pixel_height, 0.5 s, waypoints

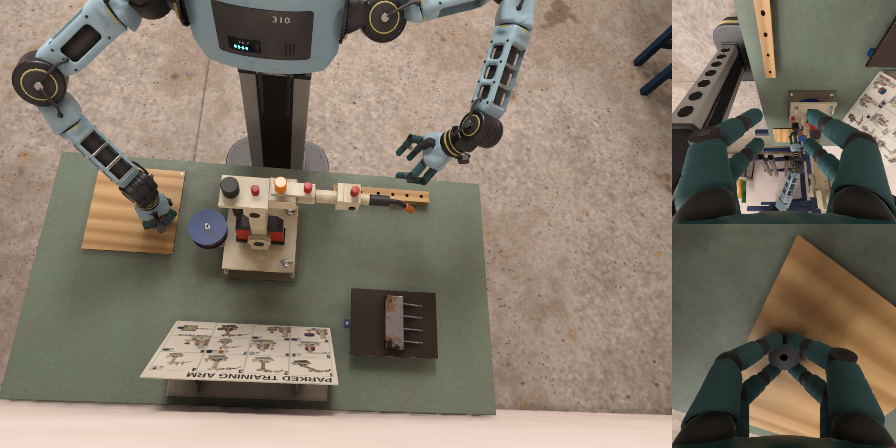R -367 1308 457, 0 100 0, -88 0 -47, 3, tips 19 -9 130, 19 11 130, -19 12 130, -19 -11 130. L 280 1005 509, -50 86 2, -5 0 -100, 44, tips 18 31 131, 19 -30 131, -19 -31 131, -19 30 131. Base. Camera 1325, 10 94 33, 99 -11 0

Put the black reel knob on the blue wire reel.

R158213055500488499497t499509496i500487494m500485494r500513494 L405165320500500500501t500500500i500500500m500500500r500500500 B500500500
